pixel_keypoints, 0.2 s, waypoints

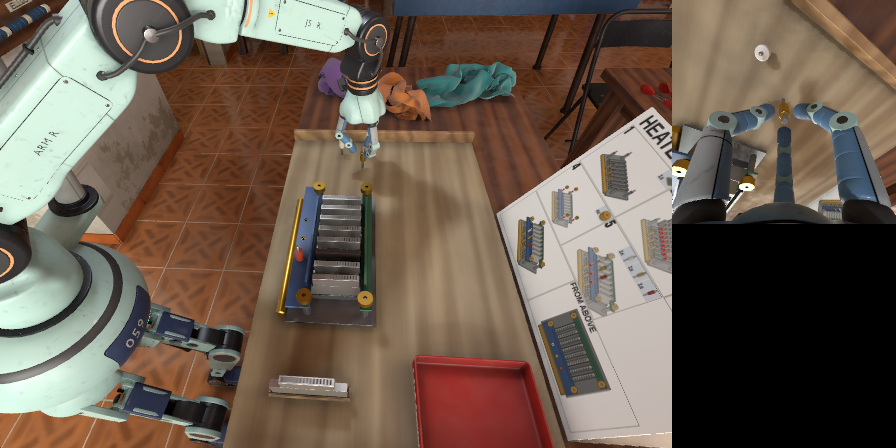R 62 -179 777, 7 61 79, 100 0 -9, 26, tips 0 -21 147, 18 11 146, -18 11 147. Base. Camera 566, -3 -63 -77

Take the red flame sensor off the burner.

R525304479515375482537374481t500500500i500500500m500500500 B500500500
